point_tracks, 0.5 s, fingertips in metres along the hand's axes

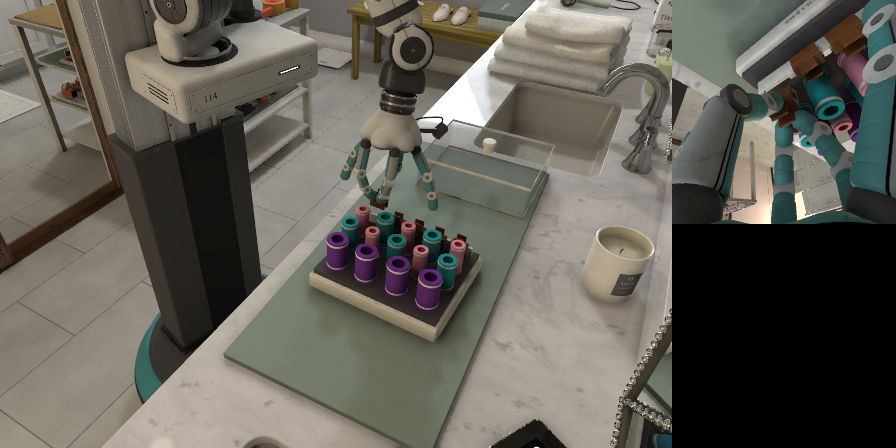R 79 -56 954, -15 90 41, -51 29 -81, 14, tips 0 -15 146, 91 -30 145, 9 12 146, -9 12 146, -89 -29 145. Base. Camera 672, 0 -78 -62
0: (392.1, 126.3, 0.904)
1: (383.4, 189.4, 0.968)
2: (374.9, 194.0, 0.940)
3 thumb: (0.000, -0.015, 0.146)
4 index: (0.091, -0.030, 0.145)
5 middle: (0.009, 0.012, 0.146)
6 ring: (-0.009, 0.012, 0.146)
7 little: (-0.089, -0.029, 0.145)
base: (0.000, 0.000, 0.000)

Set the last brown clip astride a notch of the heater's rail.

0: (391.0, 132.4, 0.911)
1: (380.8, 195.5, 0.969)
2: (375.8, 198.3, 0.953)
3 thumb: (0.000, -0.007, 0.142)
4 index: (0.090, -0.029, 0.145)
5 middle: (0.005, 0.006, 0.142)
6 ring: (-0.006, 0.007, 0.143)
